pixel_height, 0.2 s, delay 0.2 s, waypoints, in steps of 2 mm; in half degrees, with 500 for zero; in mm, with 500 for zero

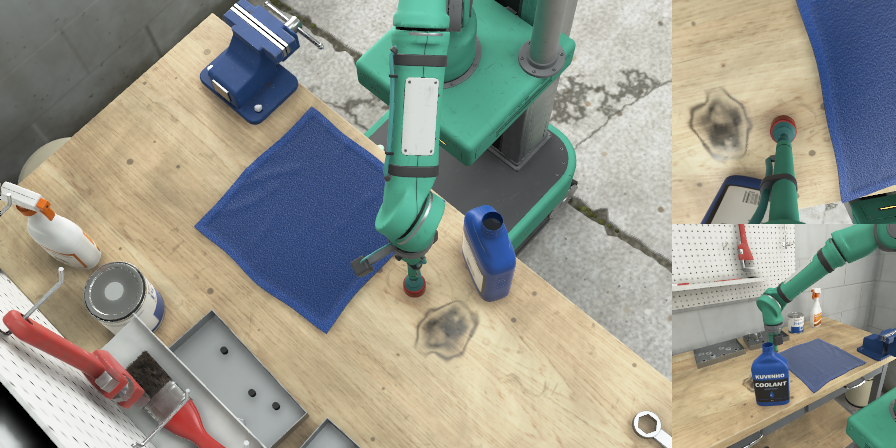R -16 1503 515, 0 100 0, -67 0 74, 40. Camera 2413, -9 92 39, 99 10 0

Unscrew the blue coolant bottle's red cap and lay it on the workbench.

R413282459500500500500
